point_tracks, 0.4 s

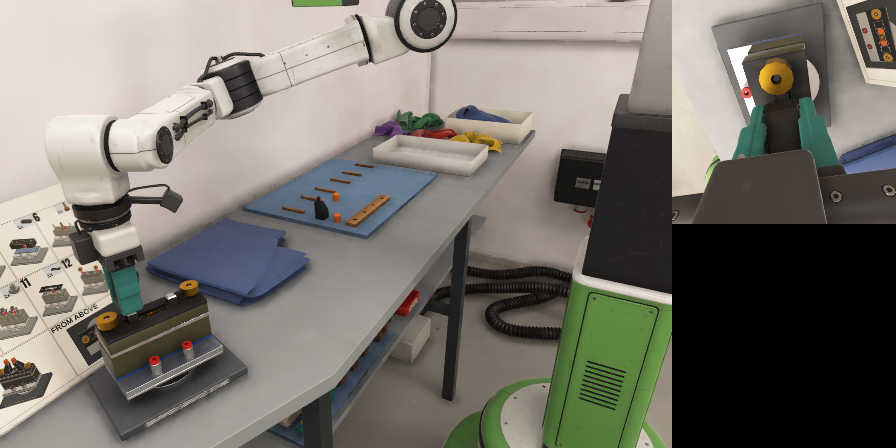R -299 106 702, 3 90 43, -65 -31 70, 27. Base. Camera 1397, -3 -91 -42
0: (105.7, 221.4, 0.651)
1: (131.3, 304.6, 0.686)
2: (119.6, 291.0, 0.719)
base: (0.000, 0.000, 0.000)

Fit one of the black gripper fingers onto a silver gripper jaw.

0: (107.1, 228.1, 0.655)
1: (129.1, 306.5, 0.699)
2: (123.8, 300.4, 0.714)
